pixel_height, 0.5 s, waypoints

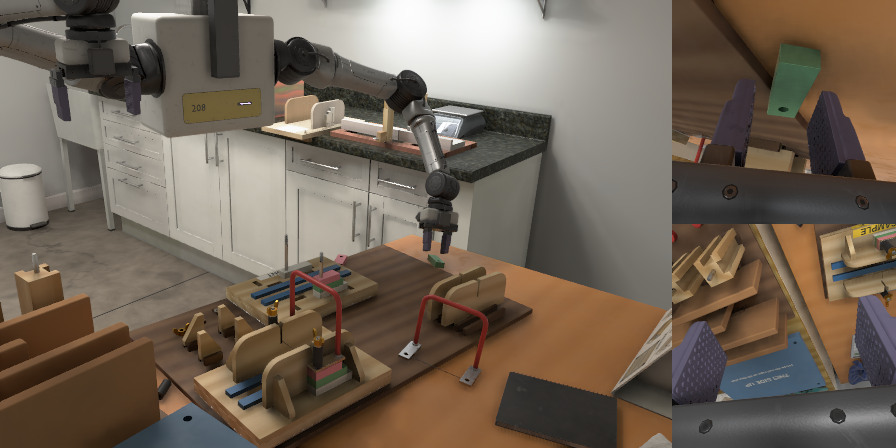R -362 180 940, 0 100 0, 80 0 60, 94. L 292 652 1527, -11 87 -48, 98 18 12, 40. Base. Camera 698, 1 36 93, 100 -3 0

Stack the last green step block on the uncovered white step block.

R099107519 L434254026500500500500 B500500500
